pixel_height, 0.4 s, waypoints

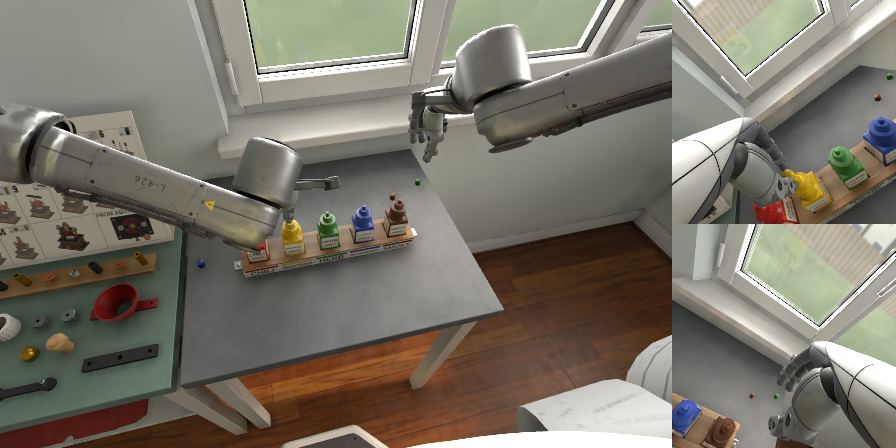R 167 404 519, 0 100 0, -11 0 99, 41, tips 14 22 134, 26 79 135, 7 80 135, -11 43 71. L -97 498 431, 0 100 0, 23 0 -97, 2, tips 17 -38 134, 17 -63 135, 7 -49 68, -11 -46 60. Base. Head -13 51. Camera 656, 0 78 63, 100 0 0

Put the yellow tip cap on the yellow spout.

R421145252500500500501t500500500i500500500m500500500r500500499 L287213152500500500499t501486496i502514495m500500500r500501501 B500500500
